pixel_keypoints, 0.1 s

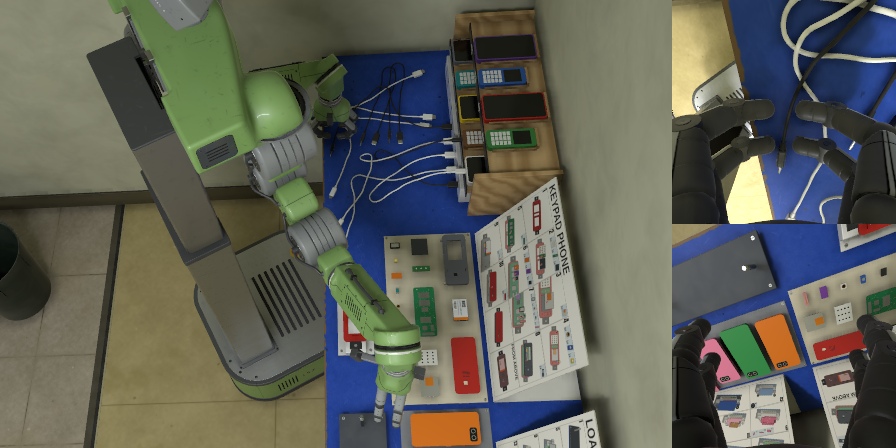R 122 322 1542, 6 46 88, 29 -86 43, 126, tips 18 -74 147, 18 74 147, -18 74 147, -18 -74 147. L -3 -246 2071, 7 46 89, 99 5 -10, 16, tips 18 16 131, 18 -16 130, -18 -15 130, -18 16 131. Base. Camera 2527, -6 -46 -88

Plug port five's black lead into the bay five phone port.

R560711500i500500500m500500500r500500500 L494331498502371498492370498t500499499i500500500m500499500r500501500 B500500500
